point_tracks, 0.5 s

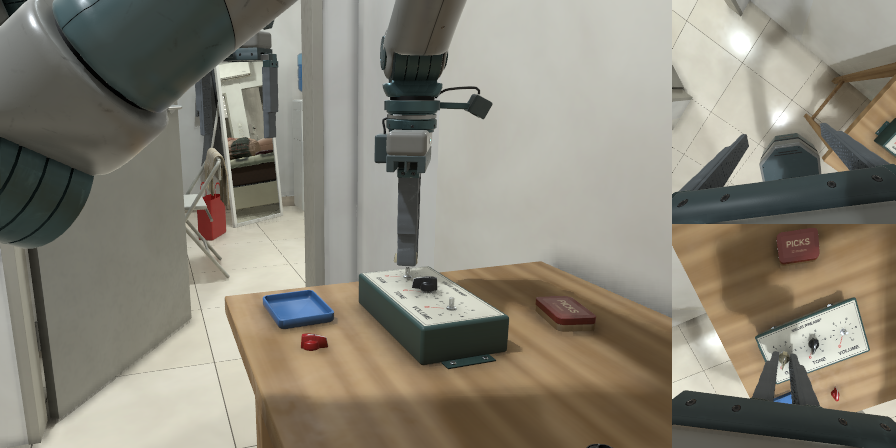R 96 40 765, 0 97 23, -21 23 -95, 19. L -177 -169 1022, 0 97 23, 89 10 -44, 128. Camera 1074, 0 -97 -23
0: (409.3, 163.4, 0.737)
1: (408.0, 248.7, 0.784)
2: (405.4, 256.7, 0.747)
10: (233.5, 59.3, 0.994)
11: (271.1, 130.3, 0.989)
12: (203.7, 127.7, 1.054)

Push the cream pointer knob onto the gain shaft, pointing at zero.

0: (409.0, 173.7, 0.741)
1: (407.2, 260.0, 0.778)
2: (405.8, 264.3, 0.759)
10: (233.4, 59.4, 0.994)
11: (271.0, 130.2, 0.989)
12: (203.6, 127.8, 1.054)
